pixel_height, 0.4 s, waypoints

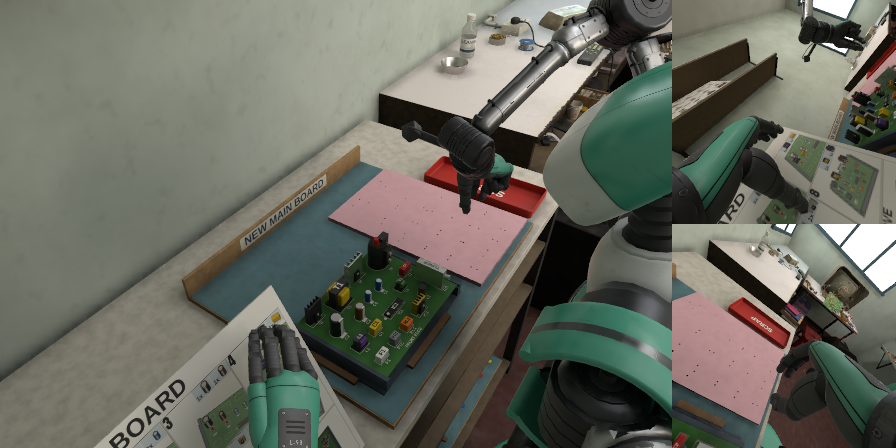R 232 577 769, 3 100 8, 59 -8 80, 32, tips 15 24 124, 24 70 126, 6 71 125, -10 40 66, -22 39 59. L -89 546 366, -39 59 71, -18 71 -68, 96, tips 15 12 123, 21 -106 124, 4 -106 125, -13 -107 122, -28 -104 102. Base. Camera 765, -2 63 78, 100 3 0

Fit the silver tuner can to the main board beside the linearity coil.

done
